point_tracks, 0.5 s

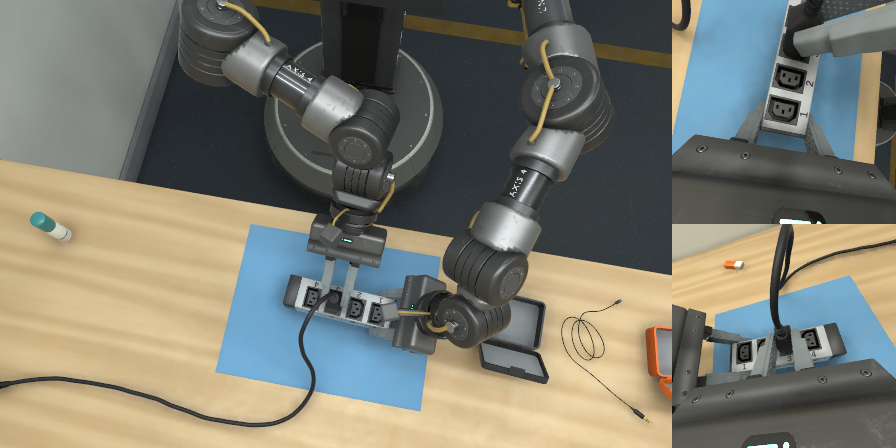R -1 111 884, -19 91 38, -97 -23 7, 21. L 75 149 930, -53 13 84, 23 -93 29, 50. Camera 955, 0 -30 -95
0: (349.5, 224.9, 0.838)
1: (347.1, 297.2, 0.882)
2: (321.9, 291.0, 0.885)
10: (429.2, 313.6, 0.829)
11: (385.1, 292.8, 0.940)
12: (376.2, 334.1, 0.920)

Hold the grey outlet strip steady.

0: (349.2, 227.6, 0.850)
1: (340.6, 297.2, 0.895)
2: (328.4, 294.2, 0.896)
10: (429.2, 313.6, 0.829)
11: (384.4, 295.7, 0.938)
12: (376.9, 331.2, 0.921)
